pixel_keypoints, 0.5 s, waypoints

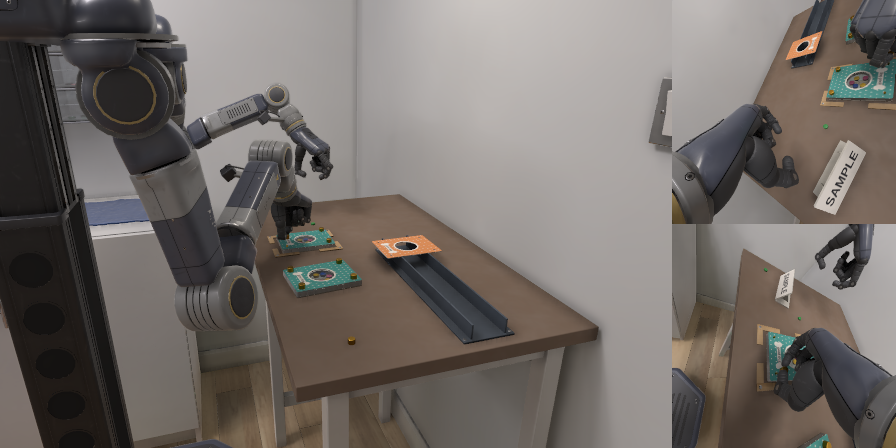R -110 32 1034, 1 94 35, 20 -34 92, 1, tips 17 35 107, 19 56 108, 7 45 63, -10 43 56, -22 41 51. L -62 -119 1243, 2 94 34, -87 -15 46, 25, tips 17 -19 106, 16 -74 108, 6 -43 74, -10 -40 66, -22 -39 59. Base. Camera 416, -1 -94 -34

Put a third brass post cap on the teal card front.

R449447502450525505452522499t502510494i502490493m500500499r500500500l500501499 L475366500468431501484434498t499501500i500500499m500500500r500500500l501500500 B500500500
